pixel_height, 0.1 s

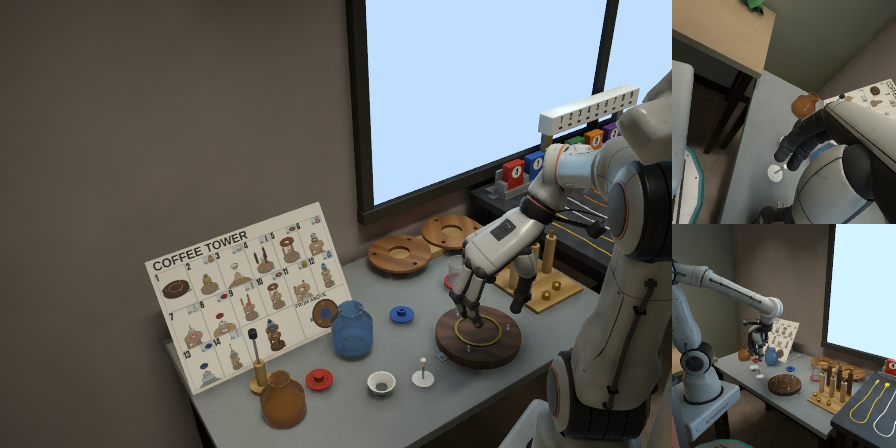R 251 727 853, 2 100 0, -97 2 -24, 60, tips 21 26 176, 34 107 178, 9 107 178, -14 57 94, -30 55 85. Base. Camera 935, -4 52 85, 100 7 0

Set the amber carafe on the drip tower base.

R466313205499484502501t500499500i500499500m500500500r499500500l500500500 B500500500
